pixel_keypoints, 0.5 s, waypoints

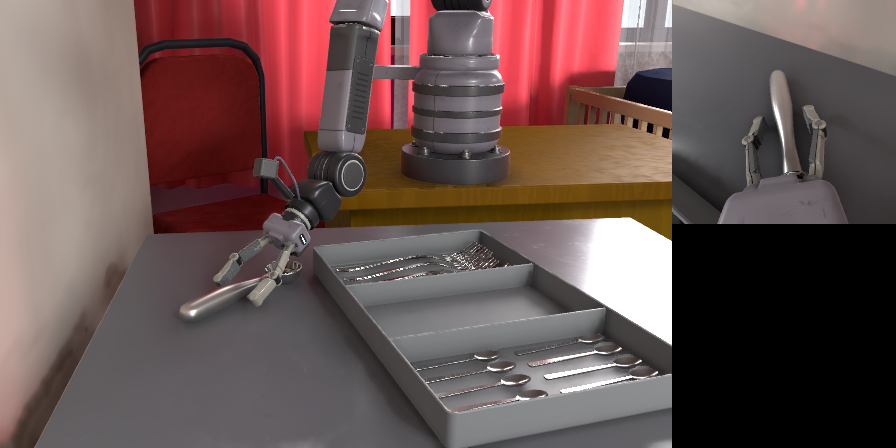R -113 73 838, -58 70 -42, -77 -29 57, 48. Camera 336, -1 -96 -29

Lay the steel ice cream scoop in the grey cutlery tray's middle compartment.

R465486500411594516400586484
